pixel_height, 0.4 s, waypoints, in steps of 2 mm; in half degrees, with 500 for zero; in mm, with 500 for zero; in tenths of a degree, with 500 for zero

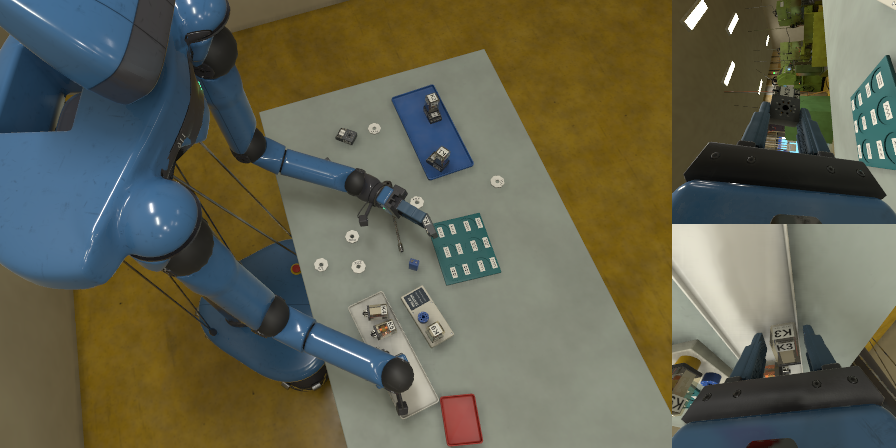R 2 1462 238, -11 97 24, -91 0 -42, 53. L 110 1320 597, 77 -16 -62, 27 96 9, 39. Base. Camera 2294, -8 91 41, 100 9 0

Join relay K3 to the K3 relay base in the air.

R385367416500500500460 L421218487500500500462 B500500500
